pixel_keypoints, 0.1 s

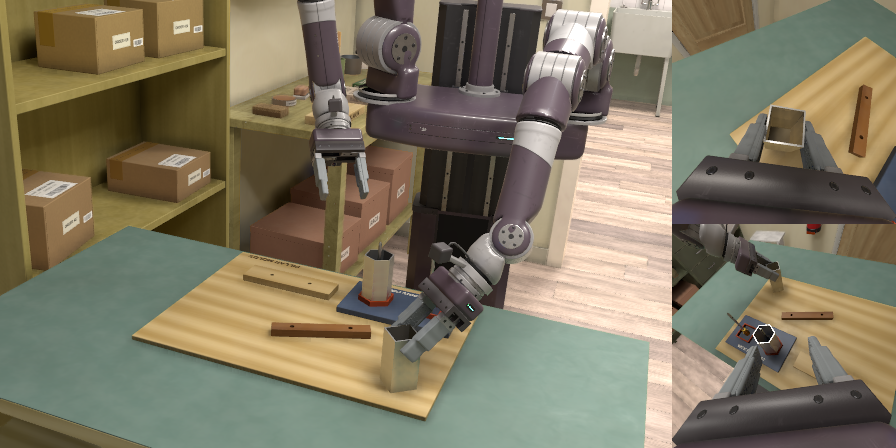R 15 -61 1439, 14 90 -41, -97 4 -25, 66. L 104 179 1184, -72 69 3, -32 -37 87, 47. Camera 1544, 6 -93 -37

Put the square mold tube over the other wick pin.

R498367500 L625586498559653494574682501
